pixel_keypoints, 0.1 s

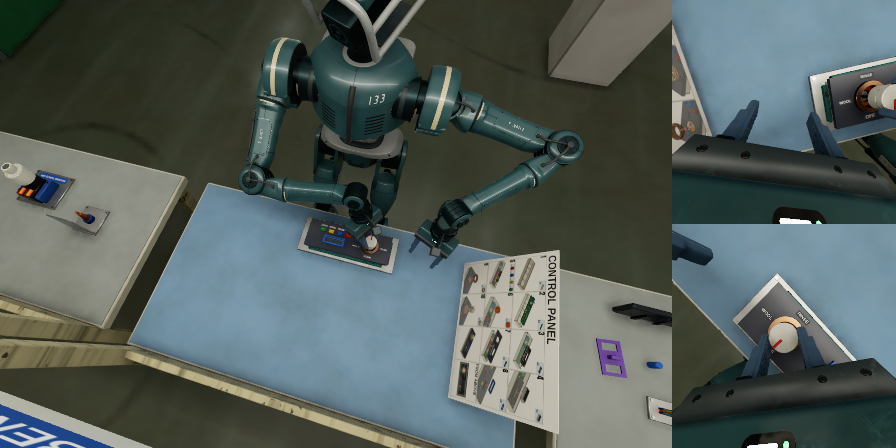R 111 53 1019, 27 63 73, -73 63 -27, 37. L 271 102 976, -20 62 76, -76 -59 28, 68. Base. Camera 1873, -2 -39 -92

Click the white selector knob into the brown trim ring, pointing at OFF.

R525487501538515500528529502 L602513500
